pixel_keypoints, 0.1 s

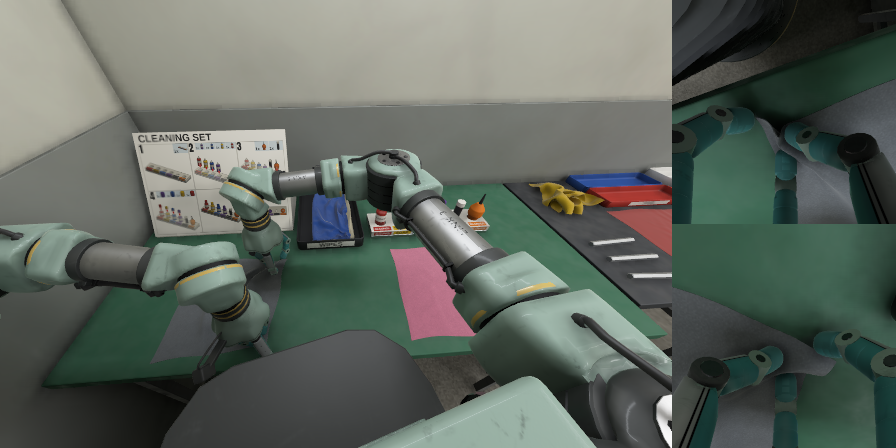R -171 105 601, 2 72 69, 98 12 -15, 26, tips 0 -10 146, 30 17 147, -16 11 151. L -162 238 461, 3 73 68, -97 19 -16, 26, tips 0 10 146, 29 -17 147, -18 -8 149. Base. Head -17 43. Camera 507, 0 -73 -68

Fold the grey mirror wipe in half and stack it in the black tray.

R427515506429558509447561507t500501500i501500500m508508499 L404630517415674513429668507t500499500i500499501m508503497 B500500500 E500500
